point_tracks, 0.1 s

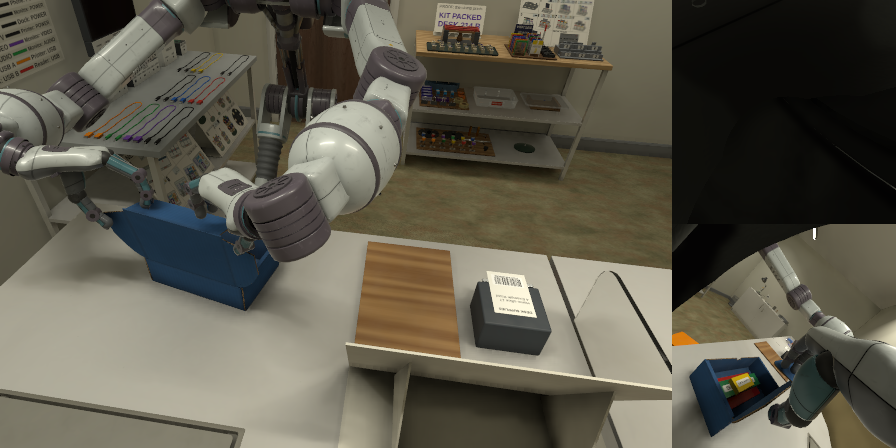R -398 -30 802, 45 77 46, 88 -48 -6, 68, tips 21 14 153, 30 102 155, 6 103 154. L -188 3 719, -32 49 81, 64 74 -19, 68, tips 21 -13 153, 30 -102 155, 6 -102 154. Base. Camera 681, 3 -79 -61
0: (76.7, 153.5, 0.747)
1: (103.4, 218.4, 0.804)
2: (143.1, 195.9, 0.799)
3: (0.021, 0.014, 0.153)
4: (0.030, 0.102, 0.155)
5: (0.006, 0.103, 0.154)
10: (232.7, 185.3, 0.621)
11: (239.2, 244.7, 0.710)
12: (208.0, 205.7, 0.727)
13: (0.021, -0.013, 0.153)
14: (0.030, -0.102, 0.155)
15: (0.006, -0.102, 0.154)
base: (0.000, 0.000, 0.000)

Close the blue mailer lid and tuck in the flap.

0: (76.8, 155.2, 0.748)
1: (103.0, 219.8, 0.806)
2: (142.3, 198.2, 0.800)
4: (0.030, 0.101, 0.155)
5: (0.006, 0.100, 0.154)
10: (231.7, 190.3, 0.623)
11: (238.4, 249.0, 0.713)
12: (207.2, 209.8, 0.729)
13: (0.022, -0.013, 0.153)
14: (0.030, -0.103, 0.154)
